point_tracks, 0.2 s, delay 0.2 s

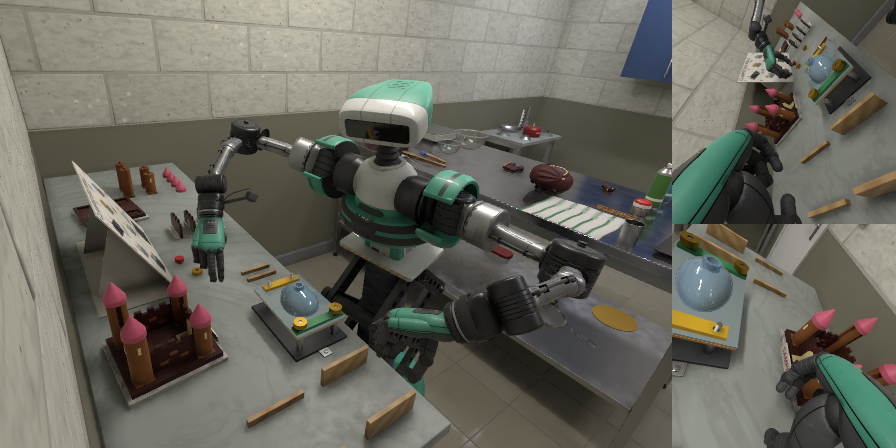R -300 119 989, -7 89 45, 17 46 -87, 42, tips 15 18 124, 24 75 125, 7 75 125, -10 40 66, -21 39 59. L 82 227 615, -43 87 22, 73 49 -48, 16, tips 17 -26 107, 17 -69 108, 6 -44 74, -10 -40 66, -21 -39 60. Base. Camera 658, 7 -89 -45
0: (214.3, 228.3, 0.935)
1: (218.7, 263.1, 1.016)
2: (216.5, 276.7, 0.962)
3: (0.015, 0.018, 0.124)
4: (0.024, 0.075, 0.125)
5: (0.007, 0.075, 0.125)
6: (-0.010, 0.040, 0.066)
7: (-0.021, 0.039, 0.059)
10: (423.1, 303.3, 0.588)
11: (395.5, 373.3, 0.606)
12: (377.7, 358.4, 0.623)
13: (0.017, -0.026, 0.107)
14: (0.017, -0.069, 0.108)
15: (0.006, -0.044, 0.074)
16: (-0.010, -0.040, 0.066)
17: (-0.021, -0.039, 0.060)
base: (0.000, 0.000, 0.000)

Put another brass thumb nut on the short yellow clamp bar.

0: (213.4, 228.2, 0.937)
1: (218.0, 263.1, 1.018)
2: (215.6, 276.6, 0.964)
4: (0.024, 0.076, 0.125)
10: (420.7, 301.8, 0.589)
11: (393.6, 371.9, 0.607)
12: (375.8, 357.2, 0.625)
13: (0.017, -0.025, 0.107)
17: (-0.021, -0.039, 0.059)
base: (0.022, -0.040, -0.163)
